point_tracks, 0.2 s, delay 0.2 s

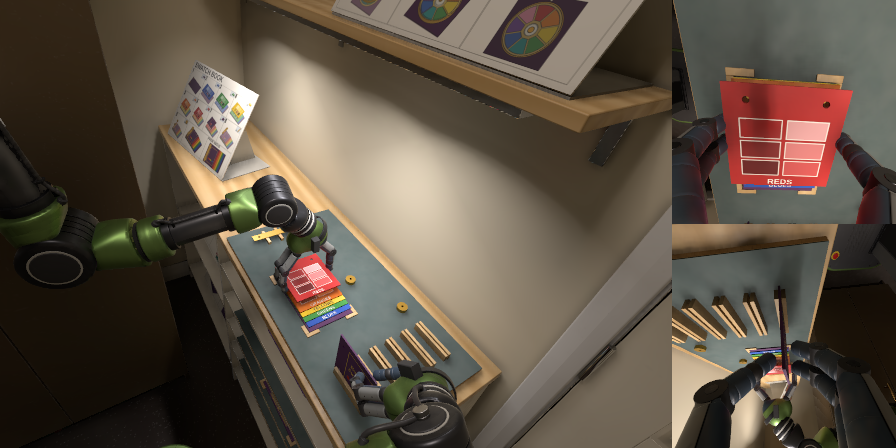R 58 250 565, -43 21 88, -84 25 -48, 15, tips 0 -17 146, 12 16 147, -12 15 147. L -68 116 818, -7 79 61, 85 -27 45, 103, tips 0 61 145, 12 -60 146, -12 -60 146. Camera 1527, 11 -79 -61
0: (419.7, 396.6, 0.459)
1: (379.9, 374.9, 0.573)
2: (362.5, 385.0, 0.556)
3: (0.000, -0.017, 0.146)
4: (0.012, 0.016, 0.147)
5: (-0.012, 0.015, 0.147)
10: (306.5, 233.0, 0.745)
11: (328.5, 264.8, 0.845)
12: (280.9, 282.6, 0.790)
13: (0.000, 0.061, 0.145)
14: (0.012, -0.060, 0.146)
15: (-0.012, -0.060, 0.146)

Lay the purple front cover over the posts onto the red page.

0: (417.7, 396.0, 0.463)
1: (375.1, 376.5, 0.573)
2: (365.0, 382.3, 0.564)
3: (0.000, -0.006, 0.146)
4: (0.012, 0.005, 0.147)
5: (-0.012, 0.005, 0.147)
10: (306.3, 236.1, 0.752)
11: (325.6, 268.2, 0.849)
12: (284.0, 284.0, 0.800)
13: (0.000, 0.046, 0.147)
14: (0.012, -0.049, 0.148)
15: (-0.012, -0.047, 0.147)
